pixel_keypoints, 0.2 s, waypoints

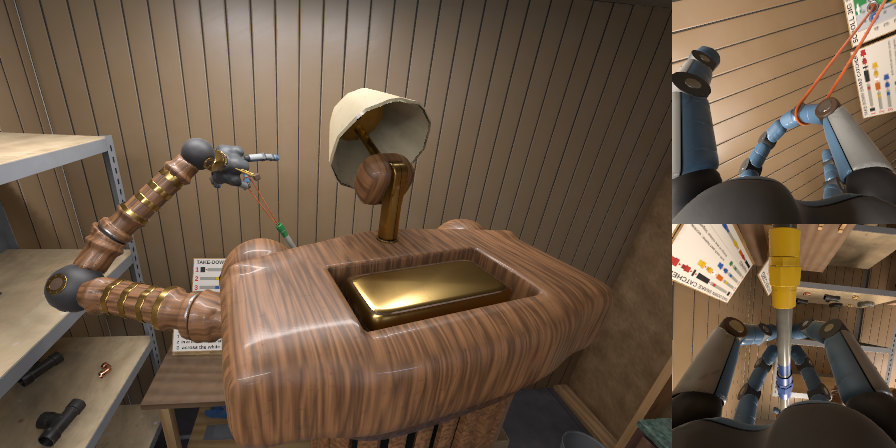R -97 209 1292, -91 40 13, -23 -21 -95, 30, tips 0 -24 178, 25 0 178, 0 25 178, -24 0 178. L -313 -182 1095, 16 0 99, 38 92 -6, 0, tips 0 7 163, 115 0 177, 0 -8 163, -116 0 177. Base. Camera 1127, 5 -92 -39

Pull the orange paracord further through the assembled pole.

R504557501478574495476573506t502507497i489494495m493487493r511506495 L396407499414421499412413499t500495496i500500500m500507495r500500500 B500500500
